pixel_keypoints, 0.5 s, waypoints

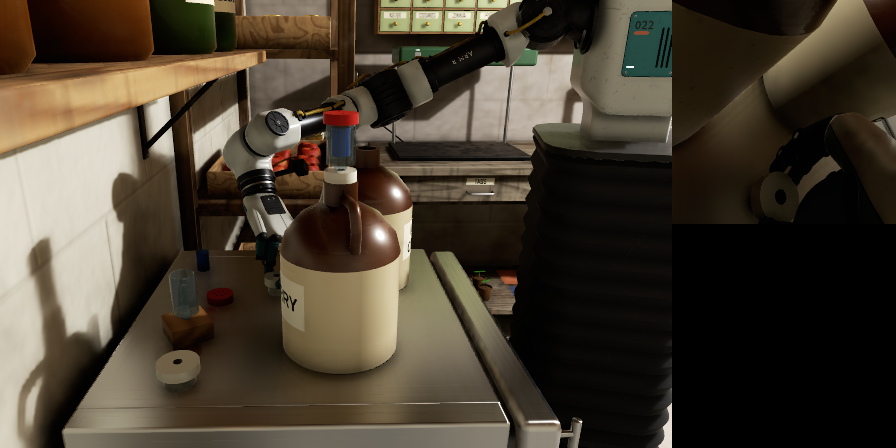R -98 87 895, -11 96 25, 60 27 -75, 33, tips 14 21 124, 24 69 125, 5 68 125, -10 43 56, -22 42 51. Base. Camera 415, 0 -95 -32

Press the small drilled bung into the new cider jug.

R455456474432541487444559506t504537487i497481494m500483493r500500500l501499500 B500500500
